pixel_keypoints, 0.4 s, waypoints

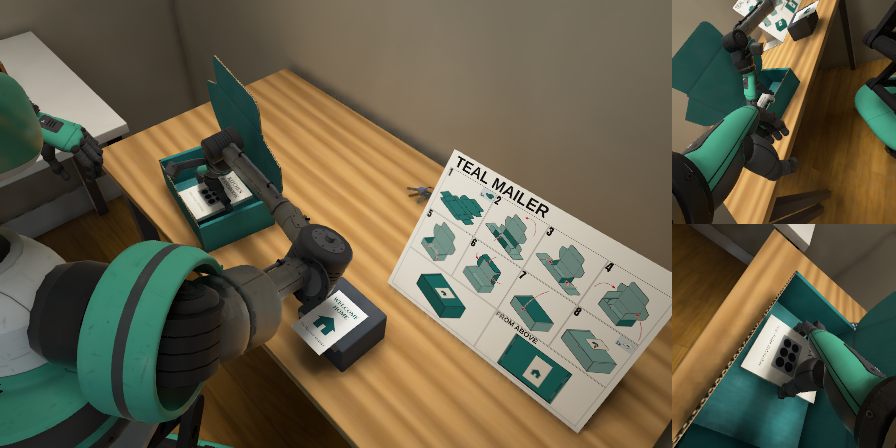R -271 -49 1180, 8 77 63, -53 -51 68, 96, tips -1 18 125, 21 132 105, 5 133 106, -12 133 103, -30 124 84. L -537 -101 1071, 2 69 72, -100 -4 6, 37, tips 15 -21 124, 21 -73 125, 4 -73 125, -13 -73 122, -28 -75 109. Base. Camera 848, 0 -69 -73

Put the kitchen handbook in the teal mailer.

R370405506391488510374455503t501509500i500497502m499498502r500498502l500501499 L219355500231425500254427500t500500500i500500500m500500500r500500500l500500500 B500500500
